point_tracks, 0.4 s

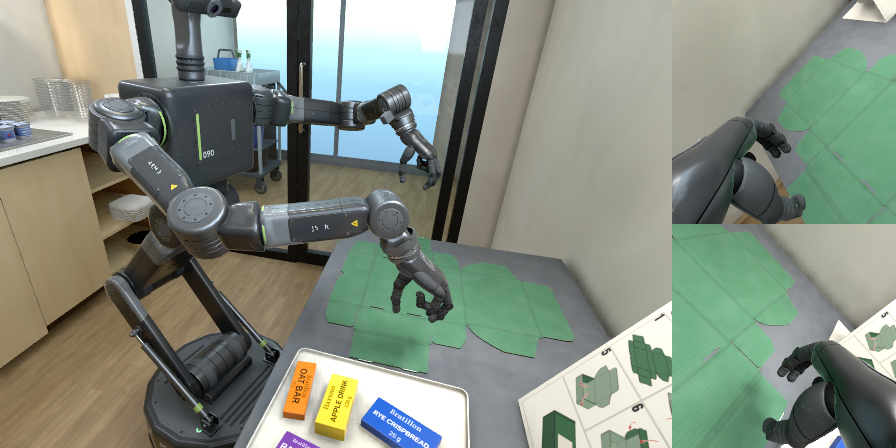R 152 167 730, -18 88 43, 98 18 3, 53, tips 15 14 124, 24 81 125, 6 83 125, -10 40 65, -22 39 59. L 218 -118 1036, -11 89 45, -90 -29 34, 53, tips 15 -13 124, 24 -80 125, 6 -83 125, -10 -40 66, -21 -39 59. Base. Camera 557, 5 -90 -43
0: (430.9, 256.7, 0.678)
1: (394.8, 305.6, 0.729)
2: (431.5, 312.2, 0.731)
3: (0.015, 0.014, 0.124)
4: (0.024, 0.081, 0.125)
5: (0.006, 0.083, 0.125)
6: (-0.010, 0.040, 0.065)
7: (-0.022, 0.039, 0.059)
10: (423.6, 137.4, 0.982)
11: (401.4, 177.1, 1.049)
12: (427.0, 183.7, 1.024)
13: (0.015, -0.013, 0.124)
14: (0.024, -0.080, 0.125)
15: (0.006, -0.083, 0.125)
16: (-0.010, -0.040, 0.066)
17: (-0.021, -0.039, 0.059)
base: (0.000, 0.000, 0.000)

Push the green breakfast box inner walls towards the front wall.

0: (439.7, 271.6, 0.678)
1: (402.5, 319.4, 0.729)
2: (440.6, 326.2, 0.731)
3: (0.015, 0.012, 0.124)
4: (0.024, 0.083, 0.126)
5: (0.006, 0.082, 0.125)
6: (-0.010, 0.041, 0.066)
7: (-0.021, 0.039, 0.059)
10: (432.4, 167.7, 1.041)
11: (408.9, 202.7, 1.107)
12: (434.4, 210.4, 1.084)
13: (0.014, -0.011, 0.124)
14: (0.024, -0.082, 0.125)
16: (-0.010, -0.041, 0.066)
